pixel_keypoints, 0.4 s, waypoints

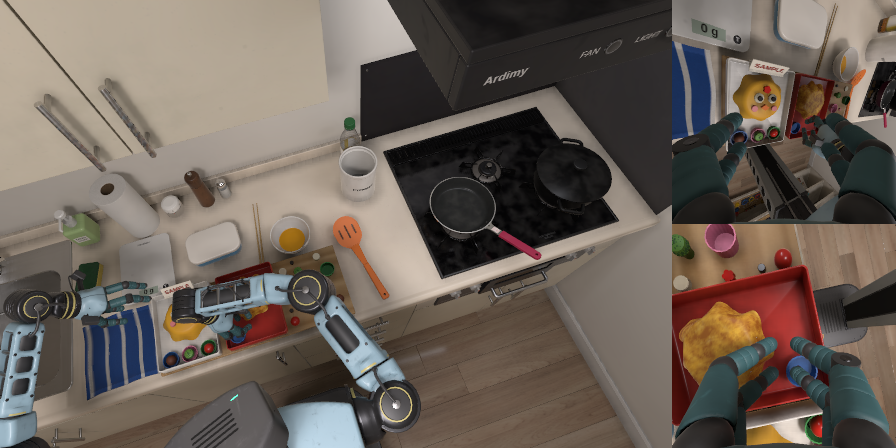R -263 276 1116, 39 38 84, 10 89 -44, 12, tips 18 -14 131, 19 14 131, -19 15 131, -19 -14 131. L -511 200 995, 52 15 84, 72 -61 -33, 86, tips 19 51 131, 19 -51 131, -19 -51 131, -19 51 131. Base. Camera 2061, -5 -45 -89

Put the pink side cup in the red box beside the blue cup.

R434573532457588524452607522t500500500i500500500m500501500r500499500 L247618500309598499285635501t500500500i500499500m500500500r500500500 B500500500
